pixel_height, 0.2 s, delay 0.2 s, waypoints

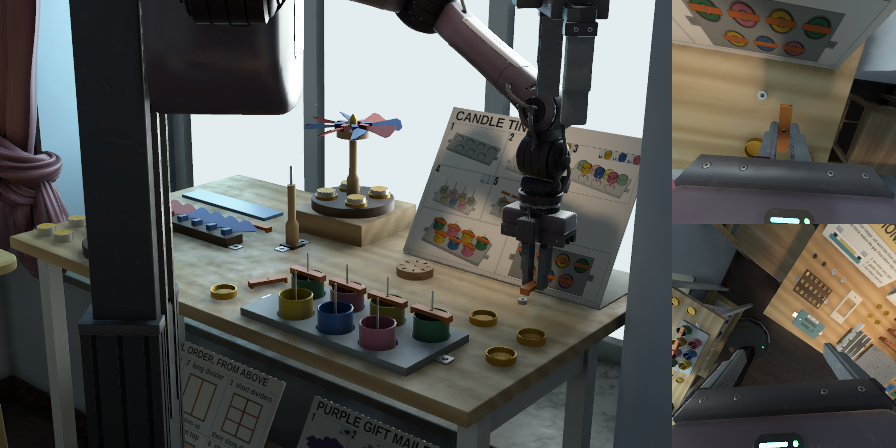R 197 171 890, 0 100 0, -2 0 -100, 110. L 325 602 1557, 0 100 0, 77 0 -63, 16. Base. Camera 665, 0 31 95, 100 0 0

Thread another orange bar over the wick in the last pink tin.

R559095494500500500500 L531257122500476501496 B500500500
